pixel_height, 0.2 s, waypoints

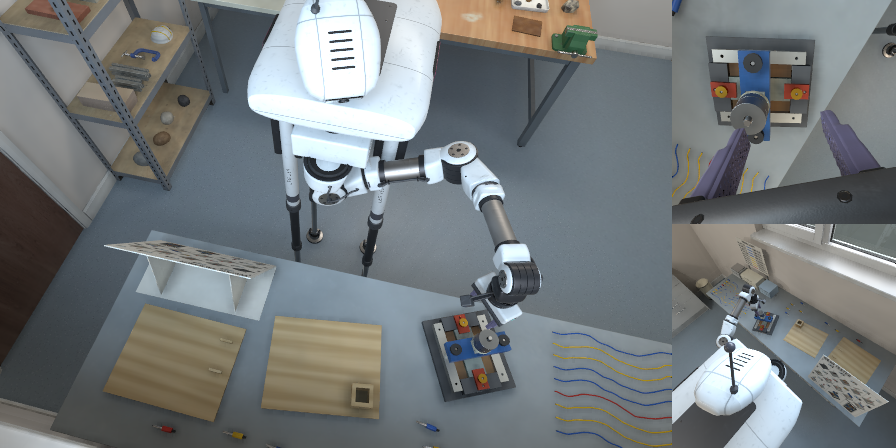R 394 982 303, 1 100 0, -43 0 90, 66. Base. Camera 1284, 3 87 49, 100 -3 0

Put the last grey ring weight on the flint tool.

R480309305500500500500 B500500500
